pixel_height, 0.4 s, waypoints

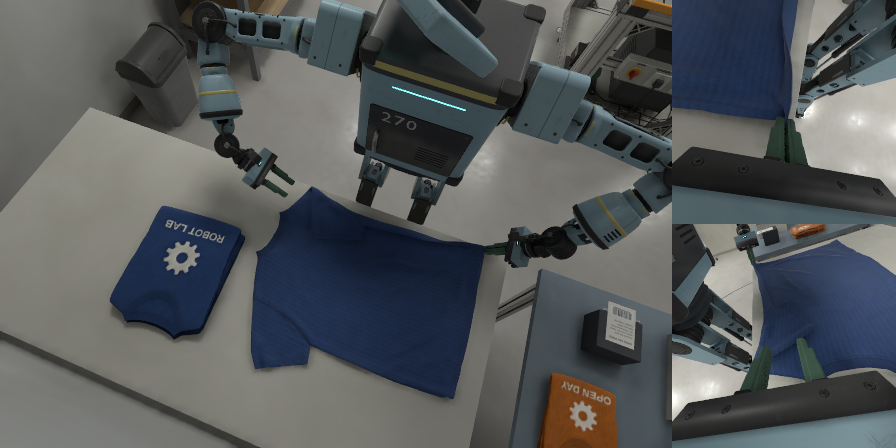R -108 1033 600, 79 50 -35, -41 1 -91, 36. L 521 1130 446, -54 82 21, 36 0 93, 2. Base. Camera 1159, 3 91 42, 100 -4 0

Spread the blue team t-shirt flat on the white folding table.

R278194184497503495503 L489249029500500500498 B500500500
